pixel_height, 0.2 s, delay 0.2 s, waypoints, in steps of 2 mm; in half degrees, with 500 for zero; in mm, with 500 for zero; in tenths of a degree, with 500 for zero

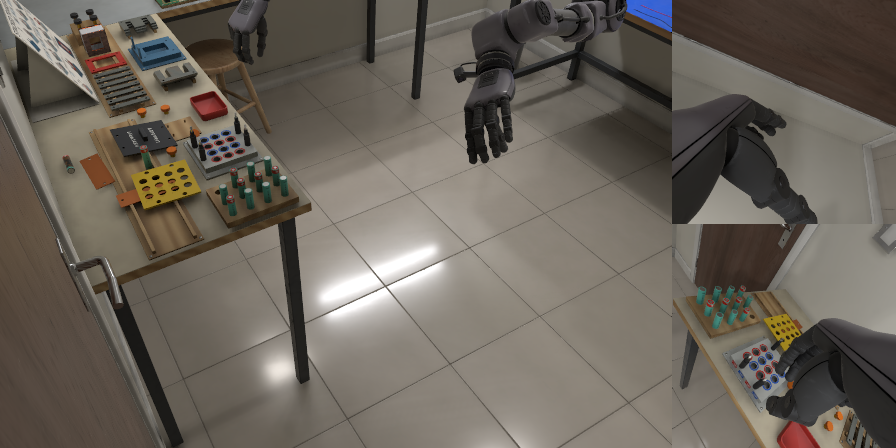R -225 754 1429, 0 100 0, -58 0 -81, 27, tips 15 25 125, 22 68 125, 5 68 125, -11 40 67, -27 37 59. L 255 640 856, 23 78 -58, 55 39 74, 96, tips 15 12 123, 26 -105 124, 5 -106 125, -16 -106 122, -40 -102 103. Base. Camera 1778, -1 69 73, 100 2 0

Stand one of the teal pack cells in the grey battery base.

R253054512500500500499t500500500i500500500m500499500r500500500l500500500 L490150569500500499500 B496415640
